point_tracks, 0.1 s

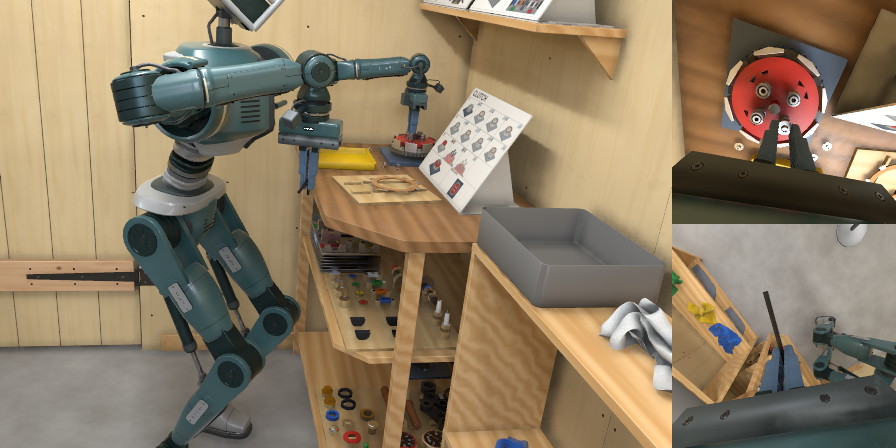R -53 -78 1228, -8 93 35, -98 -13 13, 4. L 248 -311 2140, -8 93 35, 18 36 -92, 16. Base. Camera 1388, 7 -93 -35
0: (310.7, 117.9, 1.187)
1: (313.0, 182.1, 1.227)
2: (300.5, 180.5, 1.230)
10: (415.3, 90.9, 2.098)
11: (412.5, 129.0, 2.124)
12: (409.4, 126.5, 2.157)
base: (0.000, 0.000, 0.000)

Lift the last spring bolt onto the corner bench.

0: (310.7, 117.8, 1.187)
1: (312.0, 181.9, 1.227)
2: (301.4, 180.6, 1.230)
10: (415.3, 90.9, 2.098)
11: (411.8, 128.5, 2.131)
12: (410.1, 127.1, 2.149)
